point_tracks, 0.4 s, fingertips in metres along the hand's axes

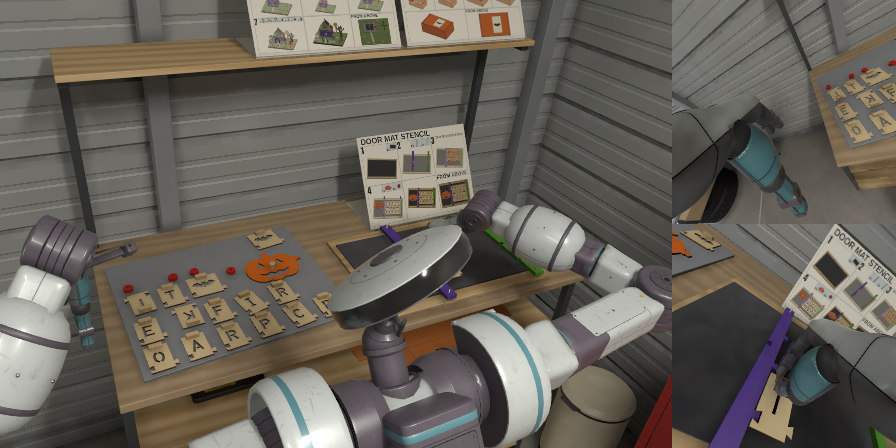R 297 99 1708, -6 85 53, -42 -50 76, 6, tips 21 45 153, 29 71 155, 6 72 154. L -470 169 1041, -6 85 52, 65 43 -62, 119, tips 21 14 152, 30 -130 154, 6 -130 154. Base. Camera 1021, 6 -85 -53
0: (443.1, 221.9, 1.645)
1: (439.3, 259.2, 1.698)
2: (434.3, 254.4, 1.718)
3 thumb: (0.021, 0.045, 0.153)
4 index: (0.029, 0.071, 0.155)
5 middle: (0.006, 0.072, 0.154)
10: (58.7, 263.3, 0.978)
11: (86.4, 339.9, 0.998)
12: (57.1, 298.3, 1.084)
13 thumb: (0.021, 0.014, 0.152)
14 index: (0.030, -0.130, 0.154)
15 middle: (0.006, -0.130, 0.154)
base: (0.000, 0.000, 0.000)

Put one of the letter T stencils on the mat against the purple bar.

0: (442.8, 225.1, 1.650)
1: (438.1, 261.5, 1.706)
2: (434.3, 257.8, 1.721)
3 thumb: (0.024, 0.069, 0.144)
4 index: (0.029, 0.054, 0.148)
5 middle: (0.006, 0.064, 0.151)
10: (58.7, 263.3, 0.978)
11: (86.3, 339.8, 0.998)
12: (57.0, 298.2, 1.084)
